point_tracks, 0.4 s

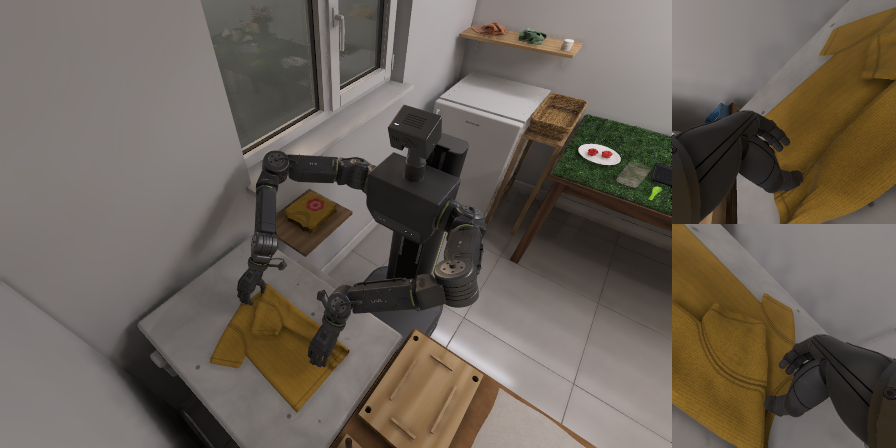R -267 243 1096, 5 67 74, -63 60 -50, 40, tips 12 13 105, 17 66 105, 3 66 105, -11 67 102, -23 68 91. L -43 374 962, 5 67 74, 63 -60 50, 36, tips 12 -15 104, 18 -64 105, 4 -64 105, -11 -64 102, -23 -66 91. Base. Camera 1843, -3 -69 -72
0: (246.8, 275.6, 1.007)
1: (262.2, 289.0, 1.111)
2: (248.8, 301.7, 1.081)
3: (0.012, 0.013, 0.105)
4: (0.017, 0.066, 0.105)
5: (0.003, 0.066, 0.105)
6: (-0.011, 0.067, 0.102)
7: (-0.023, 0.068, 0.091)
10: (316.5, 332.9, 0.873)
11: (326.4, 342.6, 0.976)
12: (314.0, 357.7, 0.948)
13: (0.012, -0.015, 0.104)
14: (0.018, -0.064, 0.105)
15: (0.004, -0.064, 0.105)
16: (-0.011, -0.064, 0.102)
17: (-0.023, -0.066, 0.091)
base: (0.000, 0.000, 0.000)

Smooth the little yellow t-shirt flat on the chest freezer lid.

0: (247.7, 277.7, 1.007)
1: (263.0, 291.1, 1.110)
2: (249.5, 303.9, 1.080)
3: (0.013, 0.013, 0.105)
4: (0.017, 0.067, 0.105)
10: (297.6, 320.0, 0.905)
11: (309.1, 330.7, 1.008)
12: (296.6, 345.0, 0.980)
13: (0.013, -0.015, 0.104)
